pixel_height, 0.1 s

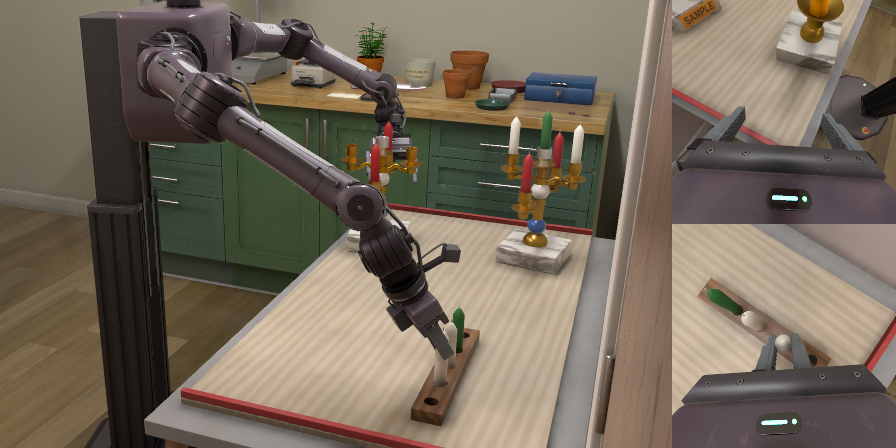R 179 627 1136, 48 87 15, 31 0 -95, 20. L 161 621 2053, 3 73 -69, -100 1 -4, 110. Base. Camera 729, 0 34 94, 100 -1 0

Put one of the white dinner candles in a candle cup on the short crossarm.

R439330127500499500492 L391179108500500500500 B500500500
